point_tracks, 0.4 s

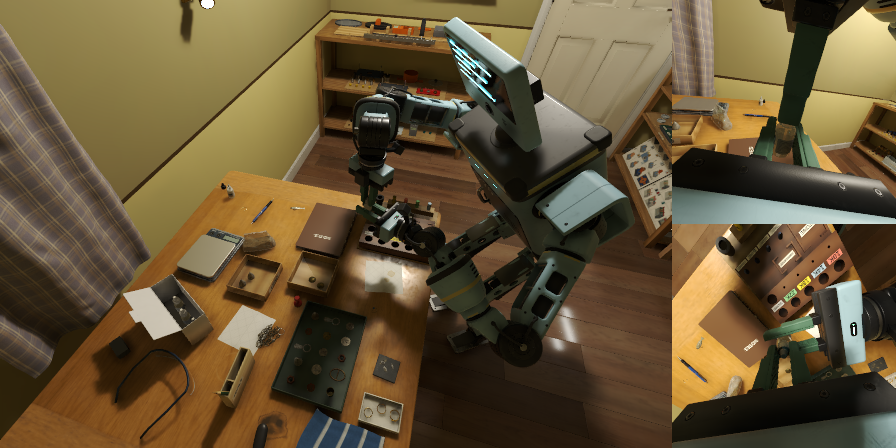R 88 -68 936, 0 69 73, 72 50 -48, 16. L 78 -49 969, -77 -45 45, 64 -54 55, 22. Base. Camera 843, 0 -69 -72
0: (370.4, 162.4, 0.848)
1: (362.2, 195.1, 0.944)
2: (372.3, 201.3, 0.927)
10: (398.5, 225.0, 0.915)
11: (366.7, 202.0, 0.980)
12: (358.0, 209.6, 0.958)
base: (0.000, 0.000, 0.000)

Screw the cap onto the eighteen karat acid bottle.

0: (370.0, 163.4, 0.851)
1: (366.7, 196.6, 0.945)
2: (367.4, 201.5, 0.931)
10: (398.4, 224.8, 0.915)
11: (365.6, 202.8, 0.978)
12: (358.9, 208.6, 0.960)
